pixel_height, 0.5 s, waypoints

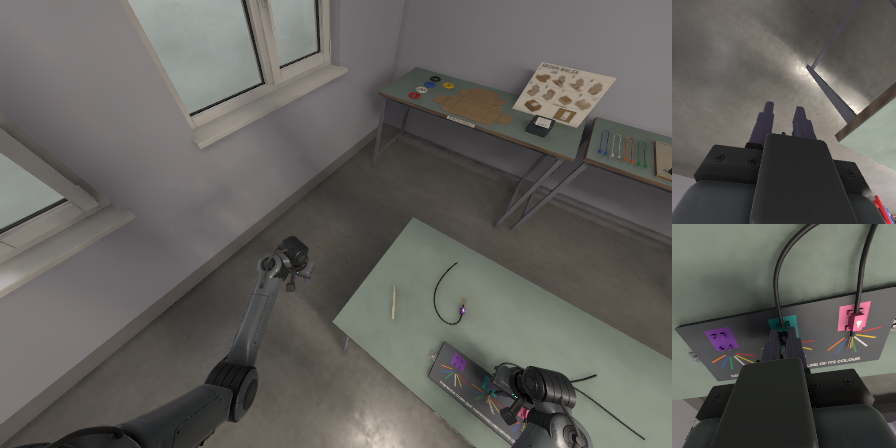R 474 828 -2, 0 100 0, 78 0 -63, 12. L -126 799 330, 0 100 0, 95 0 -32, 30. Base. Camera 867, 0 81 59, 100 0 0

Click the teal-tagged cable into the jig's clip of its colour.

R492387027500500500488 L301277068
